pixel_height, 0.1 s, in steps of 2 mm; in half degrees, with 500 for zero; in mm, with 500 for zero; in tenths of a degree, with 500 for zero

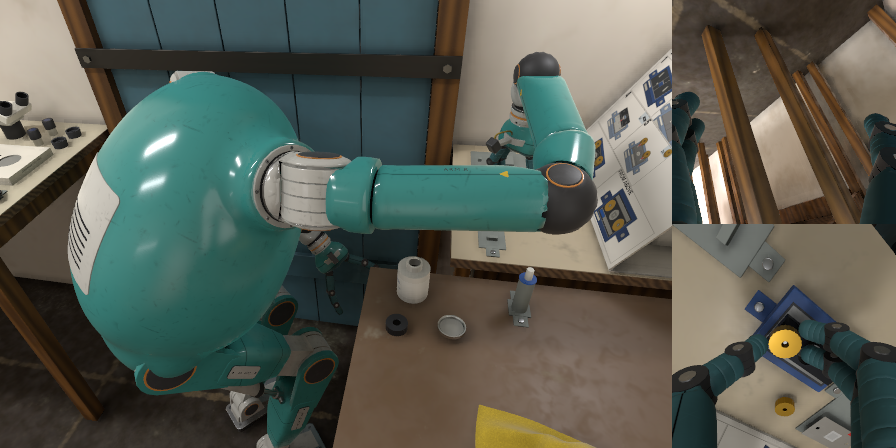R 331 546 783, 0 100 1, -51 -1 86, 25, tips 0 -21 146, 12 20 146, -12 21 147. L 16 896 836, 60 72 -35, 77 -40 50, 126, tips 0 75 145, 12 -74 147, -12 -74 147. Base. Camera 1353, -3 63 78, 100 5 0

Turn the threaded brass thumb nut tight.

R509185404501446499501t500500500i500501500m500500500 L358289229i500500500 B500500500
